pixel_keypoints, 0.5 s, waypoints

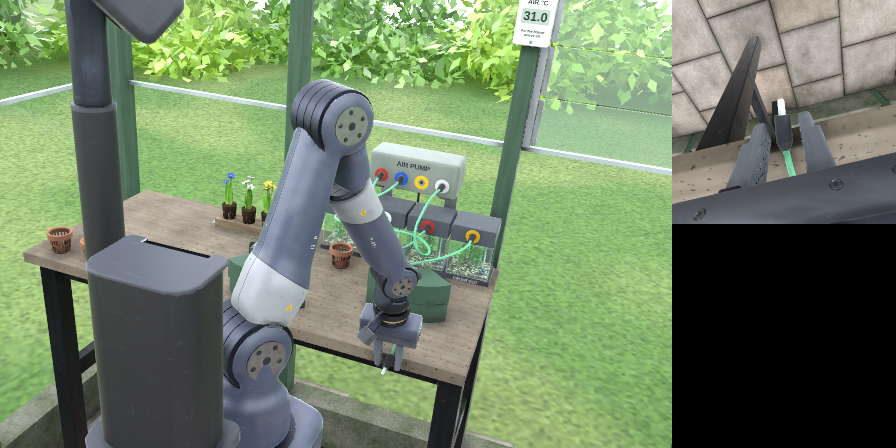R 104 270 1256, 0 81 58, -94 -19 27, 29. Base. Camera 746, 7 -91 -41

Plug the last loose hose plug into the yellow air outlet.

R554636500556703503546700497
